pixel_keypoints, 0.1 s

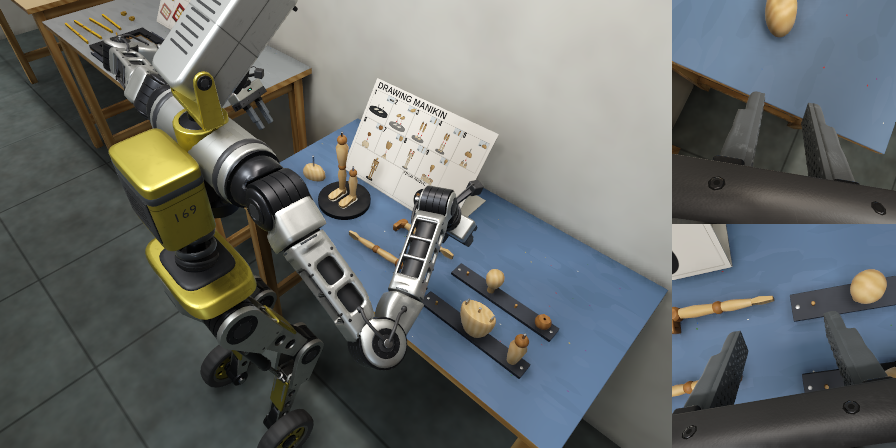R 275 22 1077, 39 29 87, 72 49 -49, 62. L -223 -317 1458, 50 79 36, -56 61 -57, 31. Base. Camera 979, -1 -70 -72

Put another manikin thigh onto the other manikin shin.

R617519465617528466644561458 L407296500423353500433342500 B500500500
